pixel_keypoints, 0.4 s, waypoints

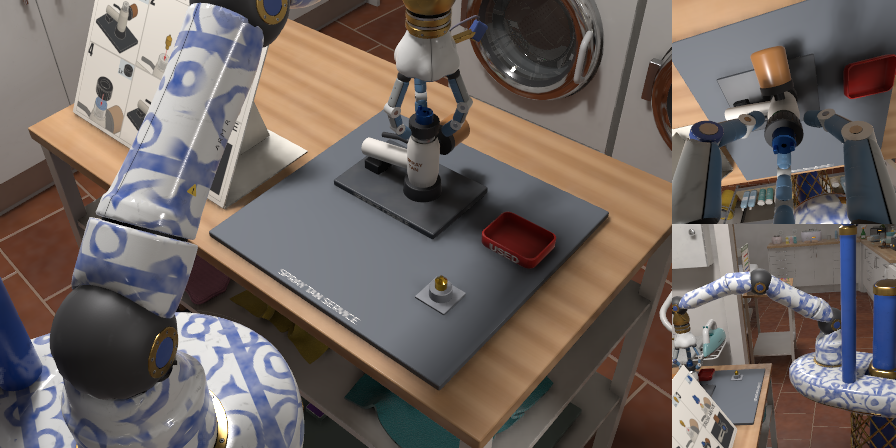R 128 -149 1175, 4 74 67, 6 67 -74, 52, tips 0 -34 147, 30 17 147, -29 17 147. Base. Camera 1699, -5 -73 -68

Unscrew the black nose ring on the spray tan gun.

R590236500598330492577361508t500507500i493496500m505496500 B500500500
